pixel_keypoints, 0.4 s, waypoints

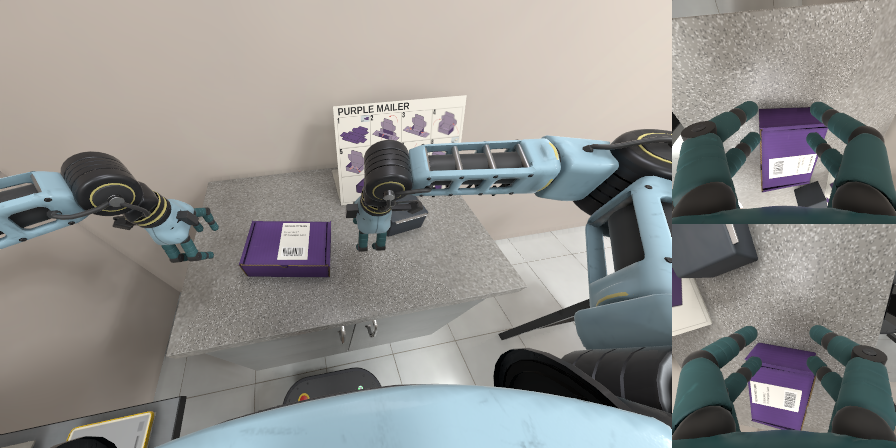R 70 19 526, -2 43 90, 7 90 -43, 50, tips 19 -34 131, 19 33 131, -19 33 131, -19 -33 131. L -300 38 506, 8 42 91, -6 -90 42, 51, tips 19 33 131, 19 -33 131, -19 -34 131, -19 33 131. Base. Camera 570, 0 -61 -79

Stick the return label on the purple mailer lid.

R538473502527493499531530505i500500500m500500500r500500500 L320488496366500500359549494t500500500i500500500m500500500r500500500 B500500500
